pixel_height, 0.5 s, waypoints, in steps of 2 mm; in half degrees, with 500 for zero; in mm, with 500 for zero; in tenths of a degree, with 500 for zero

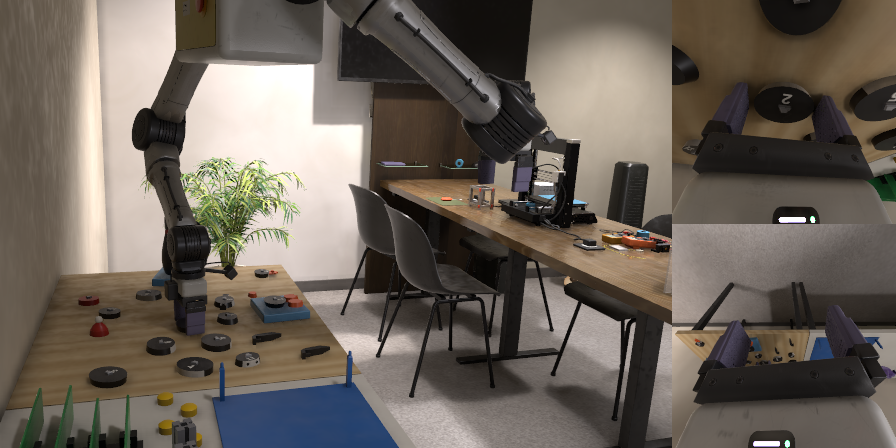R 358 187 1311, 0 100 0, 45 0 -89, 94. L -297 507 1272, 0 100 0, 48 0 -88, 80. Base. Camera 1323, 1 22 98, 100 -4 0

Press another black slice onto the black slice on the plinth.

R502181568 L188321407500500500448 B500500500
